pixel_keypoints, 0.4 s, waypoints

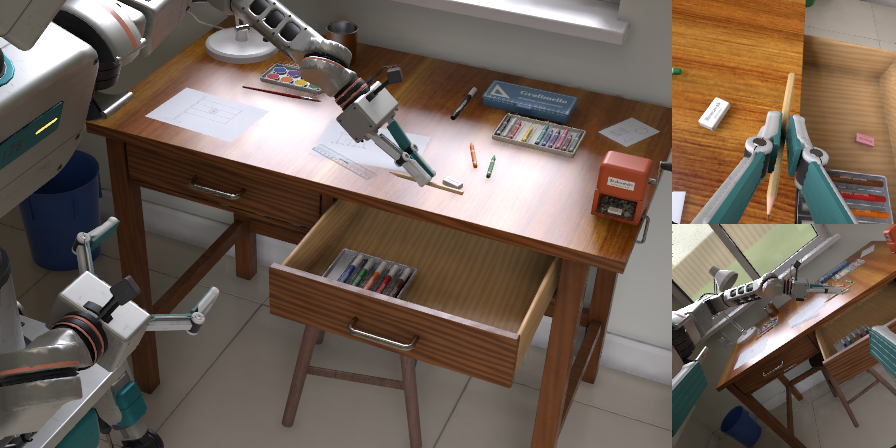R -220 45 1371, 38 -46 80, 82 56 -7, 144. L 157 -90 1931, 67 74 8, -46 50 -73, 7. Camera 1823, 2 -82 -57

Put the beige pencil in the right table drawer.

R277624500275496500382607500 L584395447622483442630473442
